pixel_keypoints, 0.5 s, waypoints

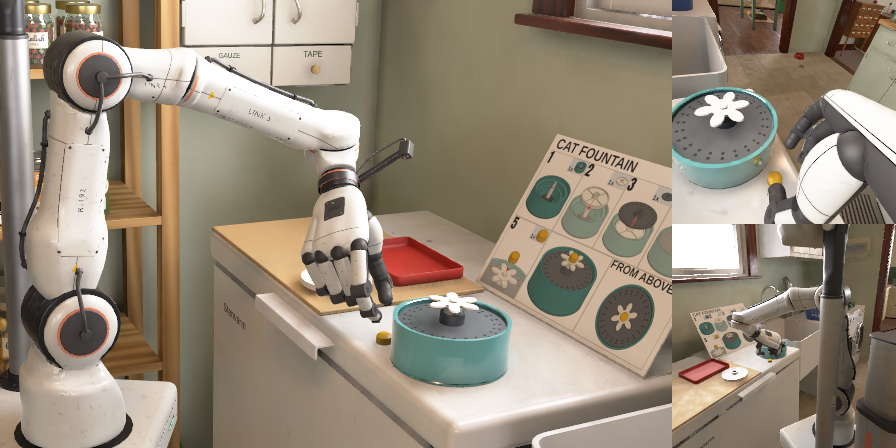R 69 127 1500, 36 92 13, -27 24 -93, 34, tips 20 29 162, 22 106 165, 9 62 105, -14 57 94, -30 55 85. Base. Camera 596, 4 -96 -28

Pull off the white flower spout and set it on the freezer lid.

R547413459559524471566539466t502498502i501500500m500500500r500500500l500500500
